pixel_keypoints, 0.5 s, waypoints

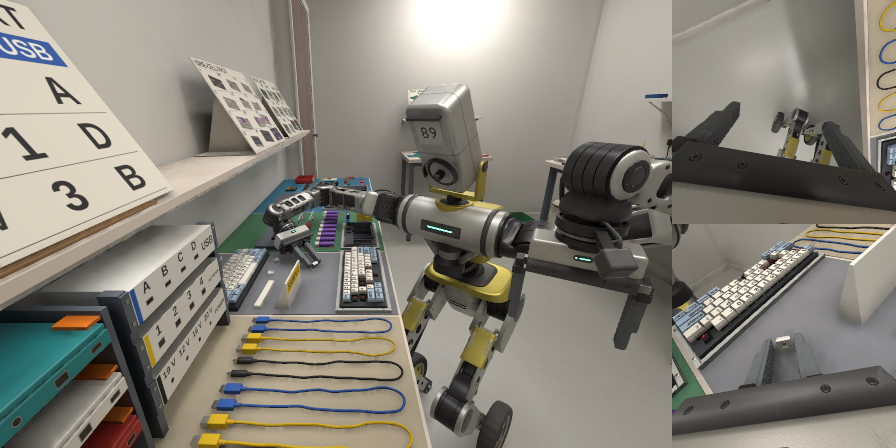R -70 111 919, 63 66 -40, -71 27 -66, 27. L 314 134 428, 3 94 35, -82 -17 54, 110. Base. Camera 1239, -4 -94 -35

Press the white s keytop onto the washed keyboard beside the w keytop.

R452503492481539491468547491 L746525500 B500500500
